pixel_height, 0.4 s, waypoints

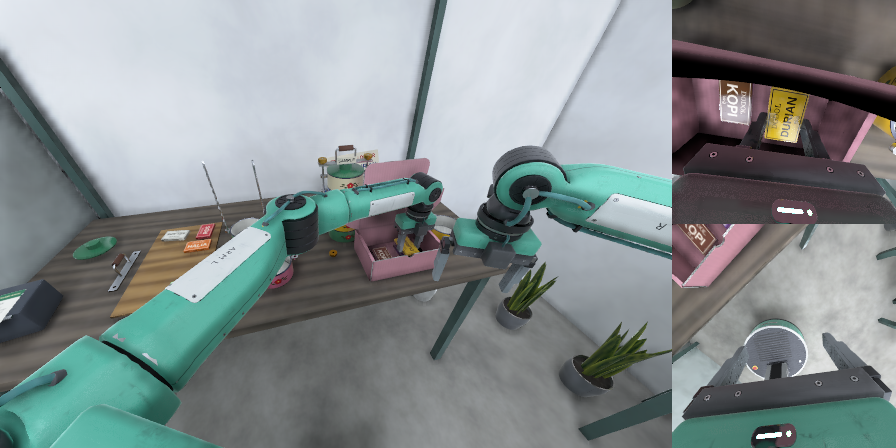R 255 340 281, 0 100 0, 97 0 -23, 110. L 234 492 542, -1 100 0, 97 1 25, 49. Base. Camera 537, 0 60 80, 100 0 0

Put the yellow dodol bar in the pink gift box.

R469278197500500500500 L406249028500501500513 B500500500
